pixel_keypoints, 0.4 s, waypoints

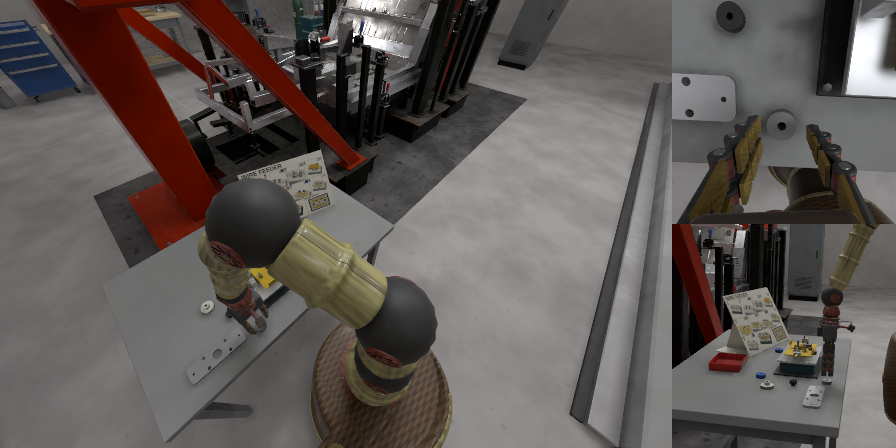R -281 349 828, -1 64 77, 63 -59 50, 50. Base. Camera 923, 0 -64 -77

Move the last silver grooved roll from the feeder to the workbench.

R418579477422612481432592479 B500500500
